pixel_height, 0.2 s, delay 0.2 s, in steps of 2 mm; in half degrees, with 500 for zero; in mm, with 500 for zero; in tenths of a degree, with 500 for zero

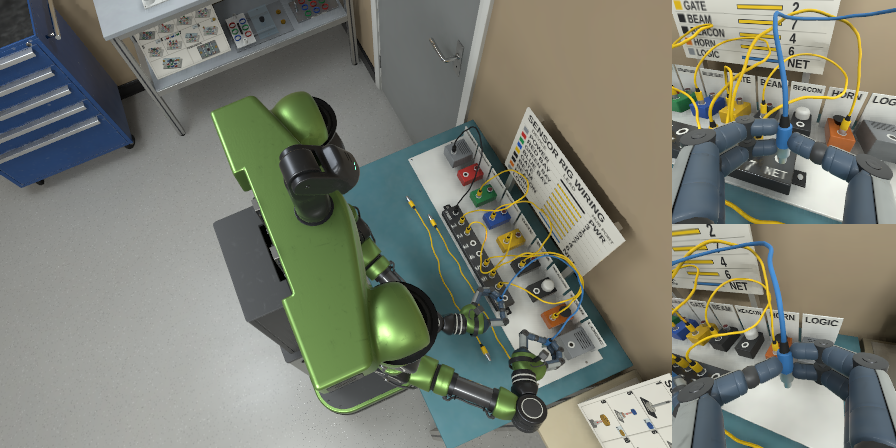R 424 1419 232, 68 40 62, 68 -1 -73, 7, tips 0 -10 124, 12 14 130, -12 14 130. L 326 1470 365, 80 15 58, 59 1 -81, 7, tips 0 12 125, 12 -13 129, -12 -12 130. Base. Camera 2434, -10 92 39, 99 11 0

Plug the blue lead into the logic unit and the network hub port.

R573342484520501476493t500511493i500487492m500487492 L507293468505499496493t500488493i500512493m500514492 B500500500
